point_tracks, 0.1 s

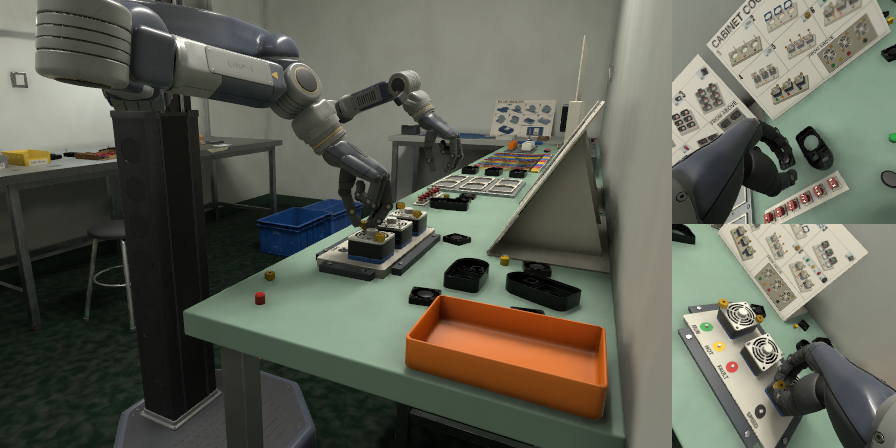R 46 -7 789, -1 96 26, 100 3 -6, 7, tips 15 37 124, 24 59 125, 6 58 125, -10 43 56, -22 42 51. L 271 -149 1211, -1 97 26, -88 -12 45, 22, tips 16 -28 125, 24 -65 125, 6 -65 125, -10 -40 66, -22 -40 59. Base. Camera 267, 0 -97 -26
0: (364.3, 147.4, 0.757)
1: (354.3, 218.7, 0.790)
2: (370.2, 219.2, 0.788)
3: (0.015, 0.037, 0.124)
4: (0.024, 0.059, 0.125)
5: (0.006, 0.058, 0.125)
6: (-0.010, 0.043, 0.056)
7: (-0.022, 0.042, 0.051)
10: (442.7, 118.2, 1.181)
11: (431.7, 165.1, 1.221)
12: (447.8, 166.2, 1.202)
13: (0.016, -0.028, 0.125)
14: (0.024, -0.065, 0.125)
15: (0.006, -0.065, 0.125)
16: (-0.010, -0.040, 0.066)
17: (-0.022, -0.040, 0.059)
base: (0.000, 0.000, 0.000)

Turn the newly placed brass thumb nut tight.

0: (365.0, 146.9, 0.758)
1: (357.8, 217.9, 0.793)
2: (368.6, 219.3, 0.784)
3: (0.015, 0.048, 0.120)
4: (0.023, 0.053, 0.123)
5: (0.005, 0.052, 0.122)
6: (-0.011, 0.043, 0.056)
10: (442.6, 118.4, 1.181)
11: (431.8, 165.2, 1.221)
12: (447.7, 166.3, 1.202)
13: (0.015, -0.028, 0.125)
15: (0.006, -0.066, 0.125)
17: (-0.021, -0.040, 0.059)
